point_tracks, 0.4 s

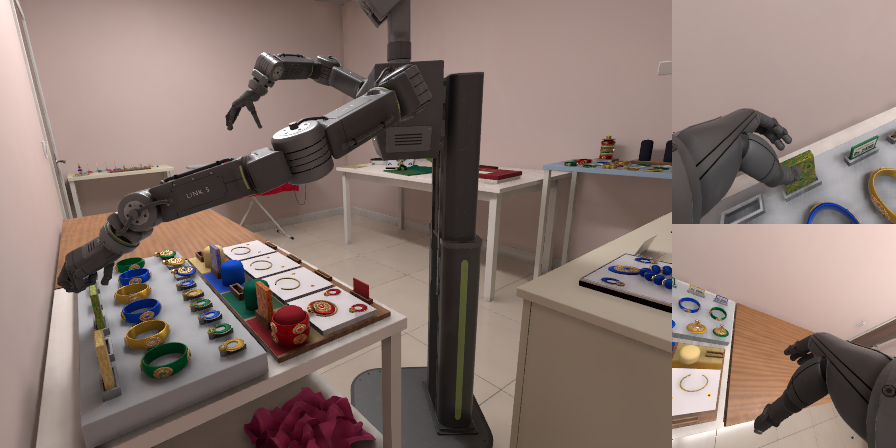R -297 -318 1216, 5 96 27, -100 4 3, 81, tips 13 -10 103, 18 89 104, 3 90 105, -11 90 102, -24 88 86. L -468 112 713, -27 77 58, 83 -12 54, 31, tips 13 -17 105, 20 -61 105, 5 -61 106, -8 -34 55, -18 -33 50. Base. Camera 378, -5 -96 -27
0: (239.3, 86.2, 1.185)
1: (259.0, 124.6, 1.215)
2: (228.3, 126.1, 1.218)
3: (0.013, -0.010, 0.103)
4: (0.018, 0.089, 0.104)
5: (0.003, 0.090, 0.105)
6: (-0.011, 0.090, 0.102)
7: (-0.024, 0.088, 0.086)
10: (82.2, 234.7, 0.643)
11: (105.3, 279.1, 0.727)
12: (73.6, 284.5, 0.699)
13: (0.013, -0.017, 0.105)
14: (0.020, -0.061, 0.105)
15: (0.005, -0.061, 0.106)
16: (-0.008, -0.034, 0.055)
17: (-0.018, -0.033, 0.050)
base: (0.000, 0.000, 0.000)

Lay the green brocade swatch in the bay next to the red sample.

0: (239.4, 86.2, 1.185)
1: (259.0, 124.6, 1.215)
2: (228.3, 126.1, 1.218)
10: (83.2, 234.1, 0.645)
11: (106.1, 278.4, 0.729)
12: (74.6, 283.8, 0.702)
13: (0.013, -0.018, 0.105)
15: (0.006, -0.061, 0.106)
17: (-0.018, -0.033, 0.049)
base: (0.000, 0.000, -0.001)
